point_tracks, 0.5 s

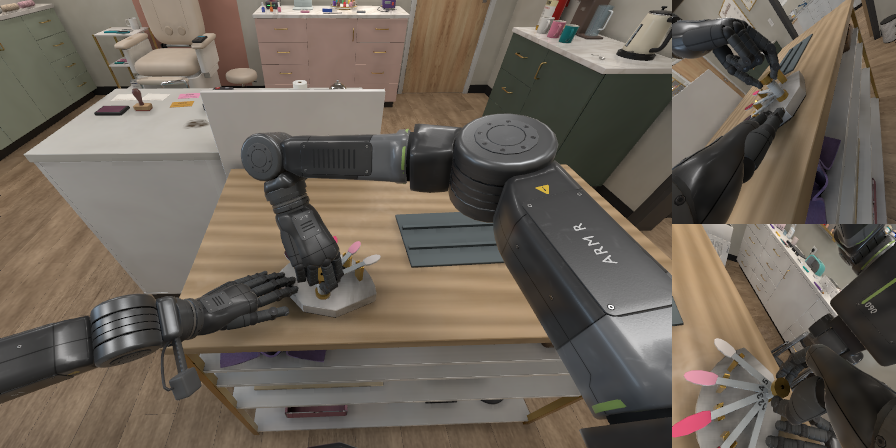R -27 90 517, 0 72 70, 56 58 -59, 23, tips 15 29 124, 24 67 126, 6 67 125, -10 41 65, -21 39 59. L -154 194 545, 13 60 79, -71 61 -35, 30, tips 56 -104 75, 27 -144 97, 5 -154 102, -17 -145 97, -40 -122 87. Camera 518, 1 -71 -70
0: (317.7, 225.8, 0.433)
1: (313.9, 265.1, 0.530)
2: (326.7, 281.4, 0.504)
3: (0.015, 0.029, 0.124)
4: (0.024, 0.067, 0.126)
5: (0.006, 0.067, 0.125)
6: (-0.010, 0.041, 0.065)
7: (-0.021, 0.039, 0.059)
10: (227.0, 300.7, 0.451)
11: (243.1, 334.9, 0.537)
12: (264.4, 315.6, 0.554)
13: (0.056, -0.104, 0.075)
14: (0.027, -0.144, 0.097)
15: (0.005, -0.154, 0.102)
16: (-0.017, -0.145, 0.097)
17: (-0.040, -0.122, 0.087)

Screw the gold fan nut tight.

0: (317.9, 226.2, 0.433)
1: (319.7, 267.2, 0.527)
2: (321.0, 279.0, 0.508)
3: (0.016, 0.045, 0.120)
4: (0.023, 0.057, 0.123)
5: (0.006, 0.058, 0.123)
6: (-0.010, 0.040, 0.059)
7: (-0.020, 0.039, 0.054)
10: (229.1, 301.8, 0.457)
11: (245.5, 334.9, 0.542)
12: (260.5, 321.7, 0.556)
15: (0.005, -0.135, 0.119)
16: (-0.018, -0.145, 0.098)
17: (-0.041, -0.123, 0.084)
